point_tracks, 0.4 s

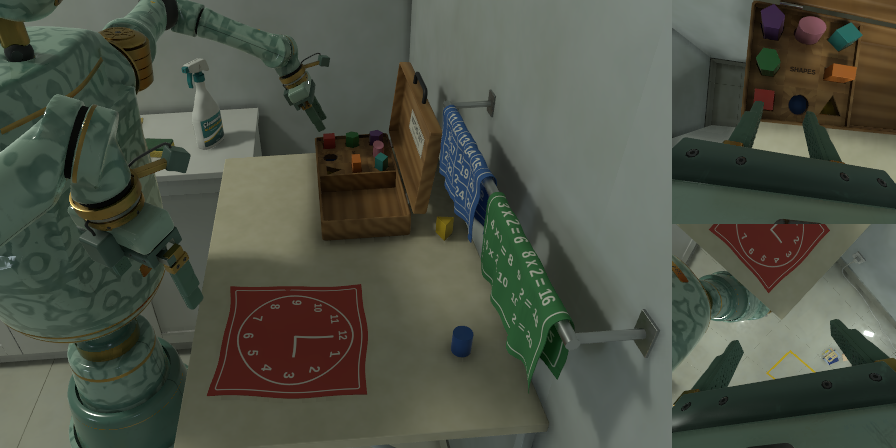R -218 67 678, 12 69 71, 86 29 -42, 110. L -40 -269 1466, 47 71 52, -3 60 -80, 51. Base. Camera 805, -4 -80 -60
0: (114.5, 208.1, 0.593)
1: (117.0, 261.6, 0.706)
2: (194.9, 297.3, 0.651)
10: (296.4, 81.2, 1.404)
11: (319.0, 126.3, 1.438)
12: (320.3, 113.9, 1.495)
base: (0.000, 0.000, 0.000)

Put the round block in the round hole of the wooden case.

0: (114.7, 208.4, 0.592)
1: (117.1, 261.8, 0.706)
2: (195.0, 297.5, 0.650)
10: (296.6, 81.2, 1.404)
11: (319.1, 126.4, 1.438)
12: (320.4, 114.0, 1.495)
base: (0.000, 0.000, -0.005)
